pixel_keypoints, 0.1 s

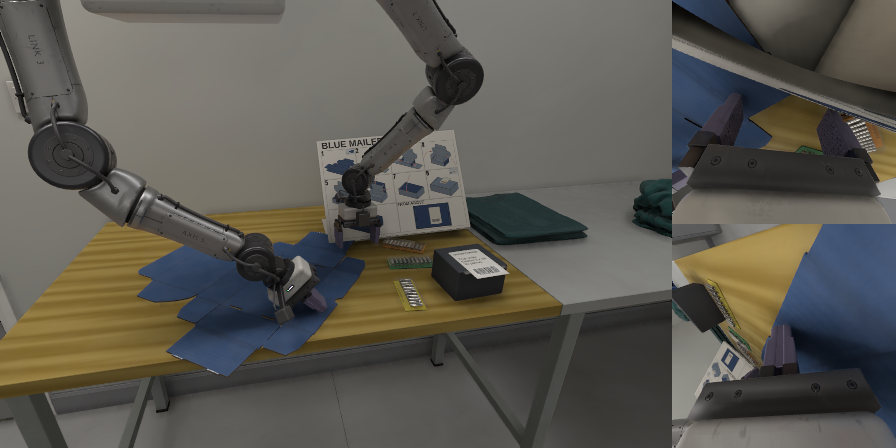R -35 165 784, 68 60 43, -70 70 15, 0. L 58 44 1031, 0 93 36, 95 -11 30, 93. Base. Camera 480, -1 -92 -40

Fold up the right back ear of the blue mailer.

R438575497484618496475630496 L522457510540513515502523511 B500500500
